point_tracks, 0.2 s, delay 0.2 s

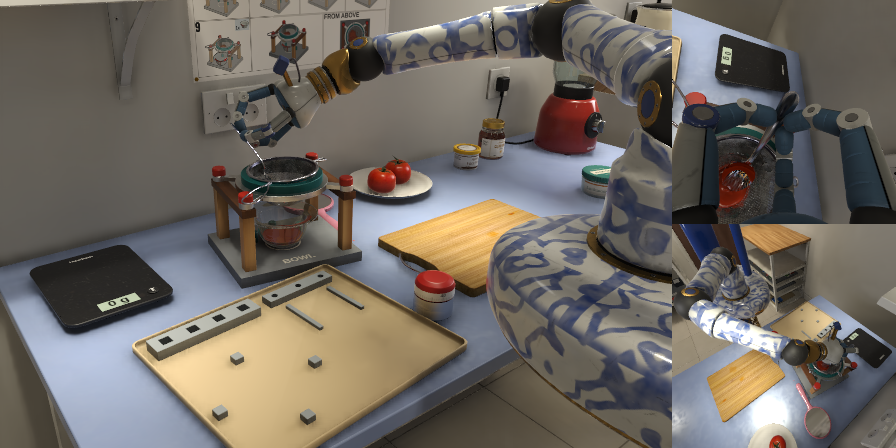R -164 -151 1044, -85 53 -6, -30 -40 87, 8, tips 0 -16 132, 5 6 132, -10 6 130. Base. Camera 526, 1 -91 -42
0: (298.6, 97.7, 1.051)
1: (240.0, 136.6, 1.032)
2: (237.2, 132.2, 1.056)
3: (0.000, -0.016, 0.132)
4: (0.005, 0.006, 0.132)
5: (-0.010, 0.006, 0.130)
base: (0.000, 0.000, 0.000)

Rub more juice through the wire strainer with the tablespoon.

0: (302.2, 96.9, 1.052)
1: (243.3, 135.1, 1.037)
2: (241.2, 131.9, 1.054)
3: (0.000, -0.013, 0.131)
4: (0.002, 0.001, 0.128)
5: (-0.010, 0.005, 0.129)
